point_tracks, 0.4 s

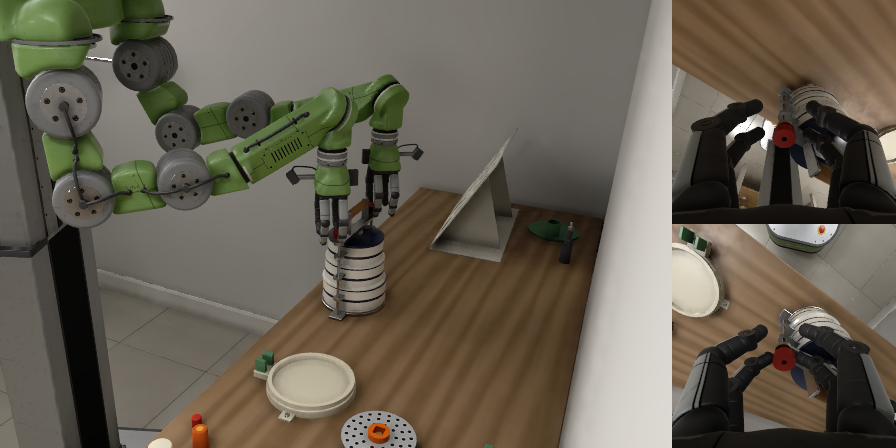R -12 18 1280, -3 92 39, -16 -39 91, 34, tips 18 -25 147, 18 25 146, -18 20 146, -18 -20 146. L 104 -43 1434, -3 92 39, 15 39 -91, 47, tips 19 32 146, 18 -32 147, -18 -31 146, -18 31 147. Base. Camera 724, 3 -92 -39
0: (330.7, 176.4, 1.234)
1: (331.4, 237.0, 1.256)
2: (327.5, 226.5, 1.305)
3: (0.018, -0.025, 0.147)
4: (0.018, 0.025, 0.146)
5: (-0.018, 0.020, 0.146)
6: (-0.018, -0.020, 0.146)
10: (382.7, 154.5, 1.387)
11: (383.0, 209.8, 1.404)
12: (376.7, 199.2, 1.465)
13: (0.019, 0.032, 0.146)
14: (0.018, -0.032, 0.147)
15: (-0.018, -0.031, 0.146)
16: (-0.018, 0.031, 0.147)
base: (0.000, 0.000, 0.000)

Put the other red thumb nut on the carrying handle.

0: (331.5, 168.0, 1.227)
1: (332.2, 229.0, 1.249)
2: (328.3, 218.8, 1.298)
4: (0.018, 0.025, 0.147)
5: (-0.018, 0.023, 0.146)
6: (-0.018, -0.023, 0.146)
10: (382.2, 146.8, 1.380)
11: (382.5, 202.5, 1.396)
12: (376.2, 192.1, 1.458)
14: (0.018, -0.033, 0.146)
15: (-0.018, -0.032, 0.146)
16: (-0.018, 0.032, 0.147)
